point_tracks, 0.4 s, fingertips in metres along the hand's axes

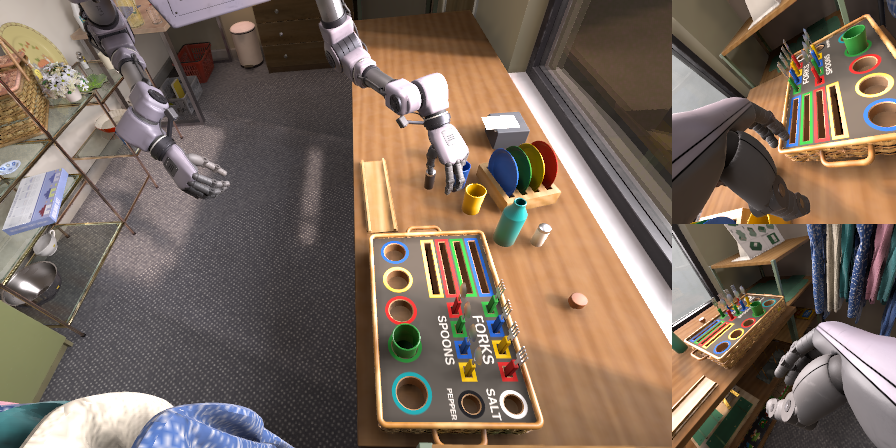R -291 -116 888, 73 19 66, 27 81 -53, 26, tips 15 26 125, 22 67 125, 5 67 125, -13 68 122, -33 68 109. L 275 -117 911, 10 66 75, -43 -65 63, 69, tips 15 -5 125, 24 -89 126, 5 -89 125, -11 -40 66, -27 -37 59. Base. Camera 851, -9 -64 -77
0: (172.7, 163.8, 0.809)
1: (220.5, 171.2, 0.900)
2: (222.3, 184.5, 0.876)
3 thumb: (0.015, 0.026, 0.125)
4 index: (0.022, 0.067, 0.125)
5 middle: (0.005, 0.067, 0.125)
6 ring: (-0.013, 0.068, 0.122)
7 little: (-0.033, 0.068, 0.109)
10: (445.8, 140.4, 0.821)
11: (429.4, 169.2, 0.939)
12: (450.5, 188.5, 0.883)
13 thumb: (0.015, -0.005, 0.125)
14 index: (0.024, -0.089, 0.126)
15 middle: (0.005, -0.089, 0.125)
16 ring: (-0.011, -0.040, 0.066)
17 little: (-0.027, -0.037, 0.059)
base: (0.000, 0.000, 0.000)

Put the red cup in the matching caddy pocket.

0: (172.5, 163.8, 0.808)
1: (220.4, 171.3, 0.899)
2: (222.1, 184.5, 0.875)
3 thumb: (0.015, 0.026, 0.124)
4 index: (0.022, 0.067, 0.126)
7 little: (-0.032, 0.068, 0.109)
10: (445.7, 140.6, 0.820)
11: (429.3, 169.3, 0.938)
12: (450.6, 188.7, 0.882)
13 thumb: (0.015, -0.004, 0.125)
14 index: (0.024, -0.088, 0.126)
16 ring: (-0.012, -0.040, 0.065)
17 little: (-0.027, -0.038, 0.058)
base: (-0.074, 0.029, 0.137)
